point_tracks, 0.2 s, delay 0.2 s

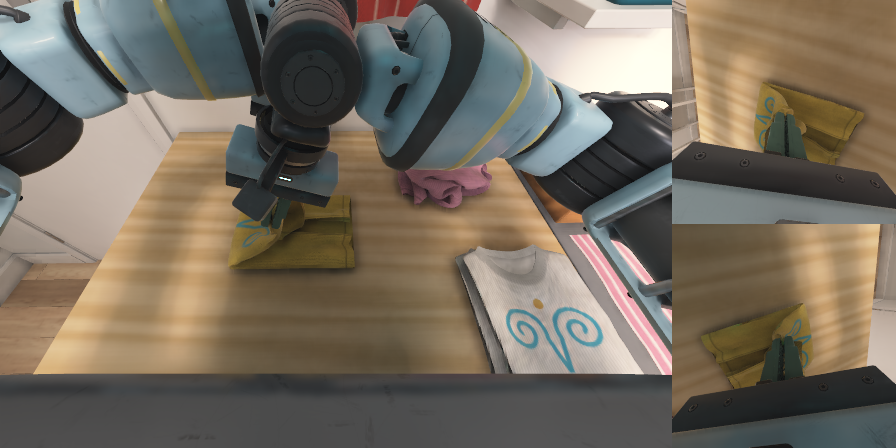R -90 -9 339, -35 54 77, -94 -20 -29, 4. L -91 -119 415, -34 54 77, 94 19 28, 2. Base. Head 0 55. Camera 405, 0 -57 -82
0: (287.8, 151.4, 0.247)
1: (279.6, 218.4, 0.342)
2: (262.2, 214.9, 0.335)
10: (297.3, 86.1, 0.322)
11: (288.6, 156.0, 0.418)
12: (275.7, 152.6, 0.411)
base: (0.000, 0.000, 0.000)
head: (0.000, 0.961)

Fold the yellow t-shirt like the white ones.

0: (287.2, 152.6, 0.246)
1: (277.6, 219.1, 0.341)
2: (263.2, 216.2, 0.335)
10: (296.6, 86.5, 0.321)
11: (287.4, 156.2, 0.417)
12: (275.7, 153.1, 0.411)
head: (0.000, 0.960)
